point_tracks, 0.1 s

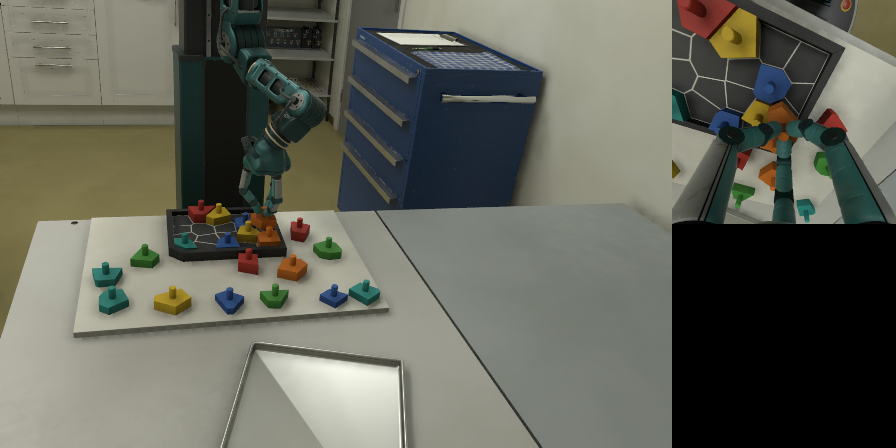R -157 -35 1340, -11 88 46, 99 4 16, 8, tips 0 -12 151, 10 6 152, -11 6 151. Base. Camera 691, 10 -88 -46
0: (266.7, 156.3, 1.285)
1: (257.1, 206.9, 1.338)
2: (269.8, 207.5, 1.342)
3: (0.000, -0.012, 0.151)
4: (0.010, 0.006, 0.152)
5: (-0.011, 0.006, 0.151)
base: (0.000, 0.000, 0.000)

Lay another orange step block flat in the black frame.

0: (267.5, 158.4, 1.287)
1: (259.3, 208.8, 1.341)
2: (268.4, 209.4, 1.343)
3: (0.000, -0.004, 0.147)
4: (-0.001, 0.000, 0.145)
5: (0.000, -0.001, 0.145)
